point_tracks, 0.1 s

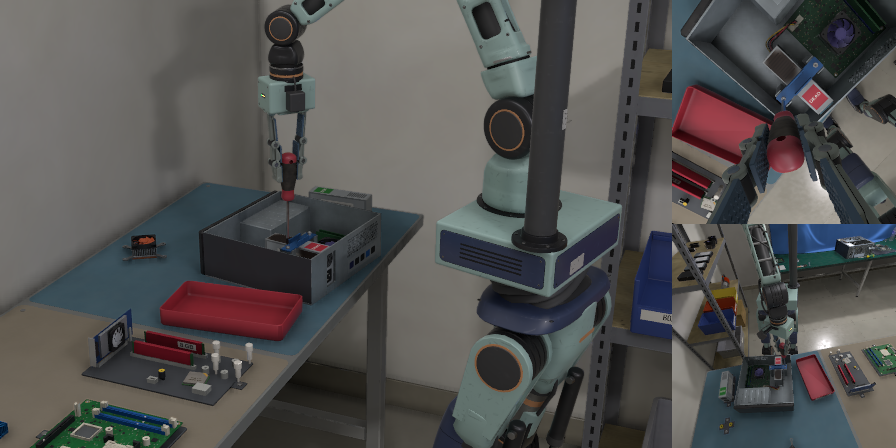R -94 -107 2039, -1 92 38, 89 -17 42, 29. Base. Camera 945, 0 -92 -38
0: (285.8, 108.1, 1.993)
1: (274.9, 169.7, 2.029)
2: (297.8, 166.1, 2.049)
base: (0.000, 0.000, 0.000)

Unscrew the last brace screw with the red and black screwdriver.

0: (286.4, 107.5, 1.993)
1: (276.8, 167.2, 2.039)
2: (297.1, 167.5, 2.038)
